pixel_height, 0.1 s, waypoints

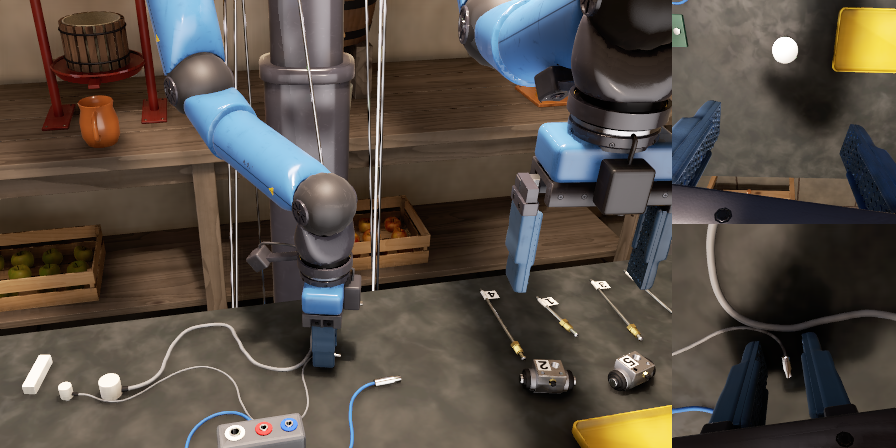R -10 619 714, 0 100 0, 7 0 100, 29. L 205 321 469, 0 100 0, 100 0 5, 94. Camera 633, 0 51 86, 100 -1 0

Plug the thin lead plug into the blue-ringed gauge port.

R324348013500500500500 L579269312
